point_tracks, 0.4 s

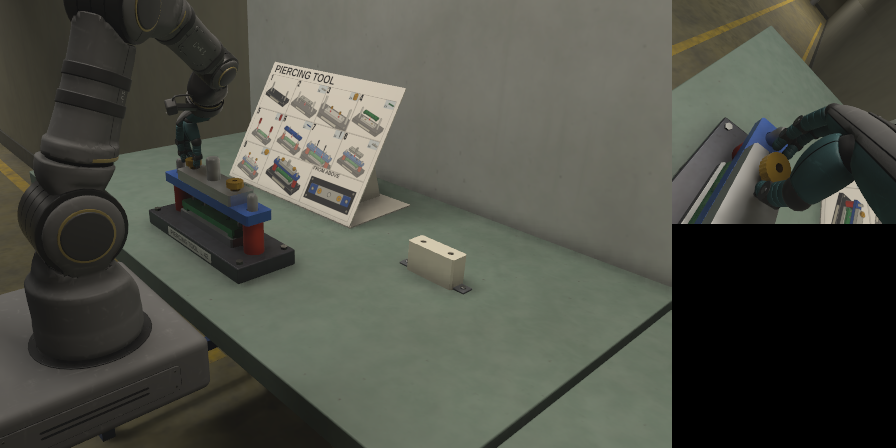R -272 -123 1150, -1 92 39, -56 -33 76, 33, tips 13 16 104, 20 62 106, 6 62 105. Base. Camera 500, 2 -92 -40
0: (185.3, 94.3, 1.103)
1: (196.3, 161.6, 1.130)
2: (185.6, 154.6, 1.170)
3: (0.013, 0.016, 0.104)
4: (0.020, 0.062, 0.106)
5: (0.006, 0.062, 0.105)
base: (0.000, 0.000, 0.000)

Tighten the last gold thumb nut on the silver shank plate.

0: (186.1, 93.7, 1.102)
1: (205.4, 157.5, 1.151)
2: (176.9, 157.2, 1.149)
